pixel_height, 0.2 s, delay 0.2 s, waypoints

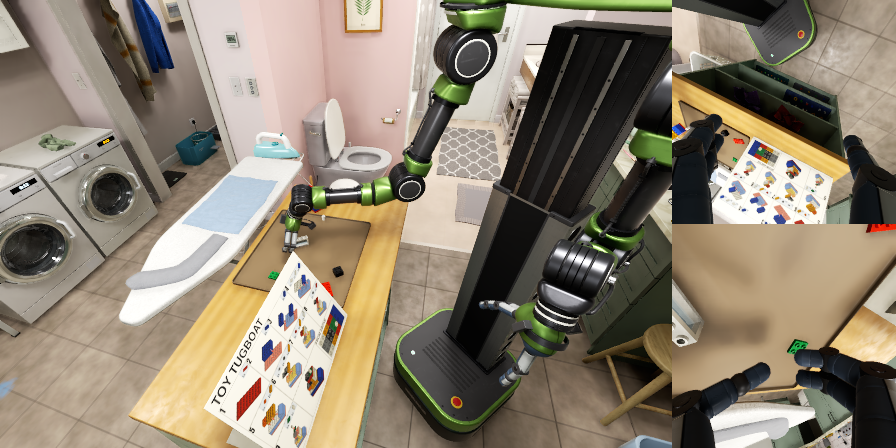R -234 800 806, -31 88 -36, 24 -29 -93, 23, tips 0 -22 130, 12 18 131, -12 18 131. L 299 614 325, -25 92 31, -6 31 -95, 126, tips 0 75 145, 12 -74 147, -12 -74 147. Base. Camera 880, -4 65 76, 100 6 0

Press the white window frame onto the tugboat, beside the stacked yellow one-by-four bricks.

R279249078472544501496t500504498i500498499m500498499 L496339265499499499500 B500500500
